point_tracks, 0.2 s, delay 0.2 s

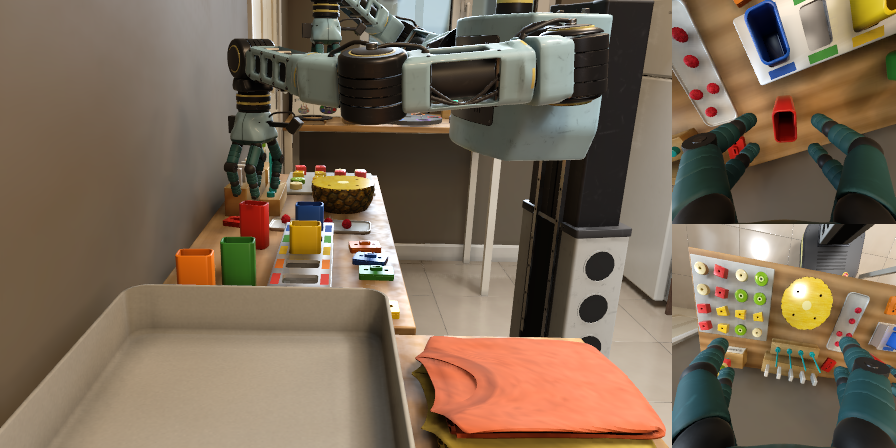R -25 -329 1352, -2 96 29, 16 29 -94, 112, tips 19 -66 131, 19 66 131, -19 66 131, -19 -66 131. L -145 -70 1069, -1 95 30, -37 27 -89, 56, tips 19 36 131, 19 -36 131, -19 -36 131, -19 36 131. Base. Camera 367, 1 -96 -29
0: (324.8, 23.8, 1.317)
1: (320.4, 77.5, 1.414)
2: (328.5, 81.0, 1.290)
3: (0.019, -0.066, 0.131)
4: (0.019, 0.066, 0.131)
5: (-0.019, 0.066, 0.131)
6: (-0.019, -0.066, 0.131)
10: (253.0, 117.5, 1.033)
11: (244.4, 189.0, 1.035)
12: (264.9, 180.0, 1.102)
13: (0.019, 0.036, 0.131)
14: (0.019, -0.036, 0.131)
15: (-0.019, -0.036, 0.131)
16: (-0.019, 0.036, 0.131)
base: (0.000, 0.000, 0.000)

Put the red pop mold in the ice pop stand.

0: (324.9, 23.8, 1.317)
1: (320.5, 77.5, 1.414)
2: (328.6, 81.0, 1.289)
10: (250.0, 123.6, 1.036)
11: (243.1, 195.1, 1.037)
12: (260.4, 185.6, 1.106)
16: (-0.019, 0.035, 0.131)
